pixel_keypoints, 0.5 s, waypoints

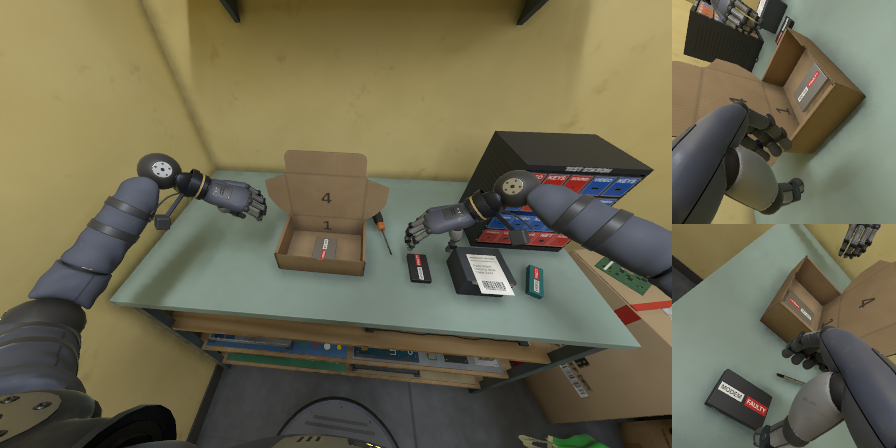R 244 59 585, -2 64 77, -100 -8 4, 84, tips 16 -3 124, 21 96 125, 4 96 125, -13 97 122, -28 97 106. L -239 -23 624, 10 33 94, -99 -6 13, 34, tips 15 -23 124, 21 -71 125, 4 -71 125, -12 -71 121, -27 -74 109. Base. Head 7 46. Camera 572, 0 -70 -72

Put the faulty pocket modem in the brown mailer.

R599518608601558592567554591t499503500i500498500m500498500r500498500l500498501 L390458499t500500500i500500500r500500500l500500499 B500500501
